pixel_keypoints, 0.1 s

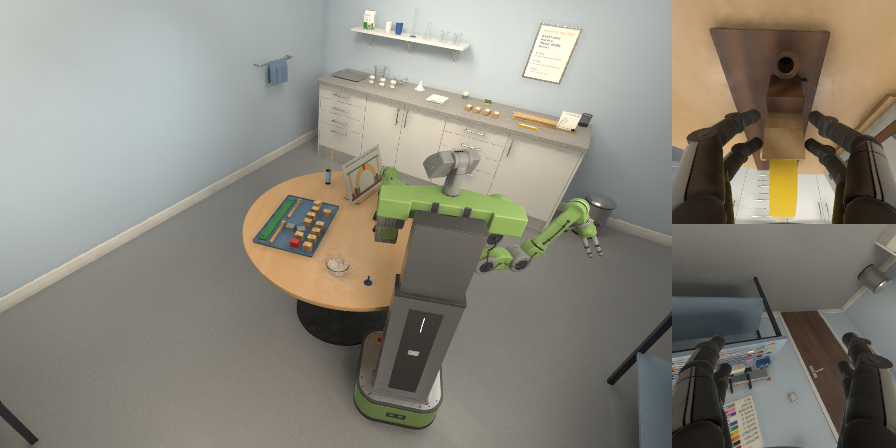R 1149 72 1639, 65 52 55, 21 -82 52, 126, tips 18 -74 147, 18 74 147, -18 74 147, -18 -74 147. L 318 -136 2216, 12 55 83, -87 -34 35, 53, tips 18 35 147, 18 -34 147, -18 -34 147, -18 34 146. Base. Camera 1332, 6 -79 -61

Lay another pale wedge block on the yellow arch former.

R746502500756543500751502500t500500500i500500500m500500500r500500500 L551444497545460499558467496t500502500i500498500m500498500r500503500 B500500500
